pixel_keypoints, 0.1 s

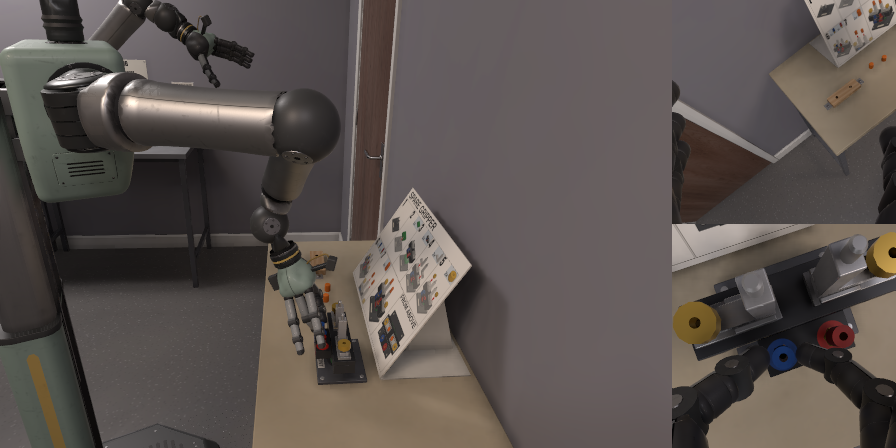R -33 205 927, 42 88 24, -17 33 -93, 16, tips 0 -19 143, 23 88 141, 0 16 146, -23 88 140. L -301 -445 1283, 78 62 6, -48 66 -58, 126, tips 0 76 145, 23 -74 147, 0 -74 147, -23 -74 147. Camera 657, 3 -91 -41

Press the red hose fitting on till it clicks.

R458571500485636503481652497t500499501i500506496m500501501r500507495 L363230500
